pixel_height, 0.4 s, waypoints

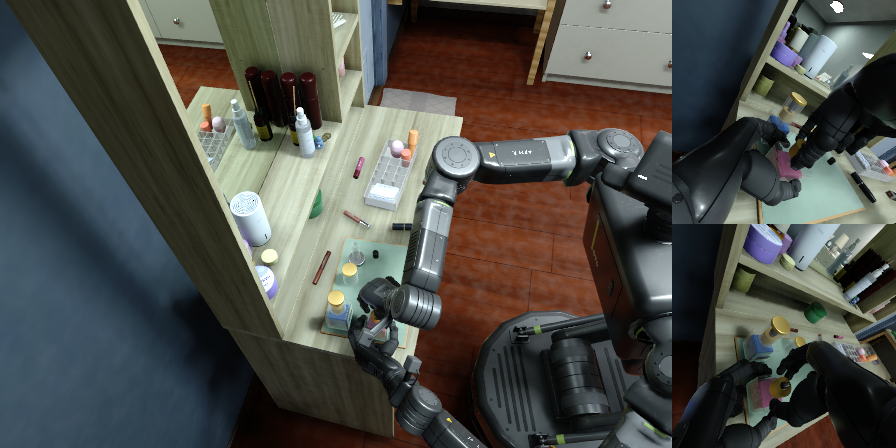R -7 1063 484, 0 100 0, -58 0 82, 34, tips 14 22 124, 24 72 126, 7 71 125, -10 40 64, -22 40 58. L -8 1099 478, 16 34 93, 99 0 -17, 47, tips 16 -16 124, 24 -78 125, 6 -78 125, -10 -43 56, -22 -41 51. Base. Camera 1154, -7 82 56, 100 9 0

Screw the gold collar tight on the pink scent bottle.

R376313092499400500501t500501500i500500500m500500500r500500501l501499501 L376323055500500500485t501482497i499510498m499509498r500500500l500500500 B500500500
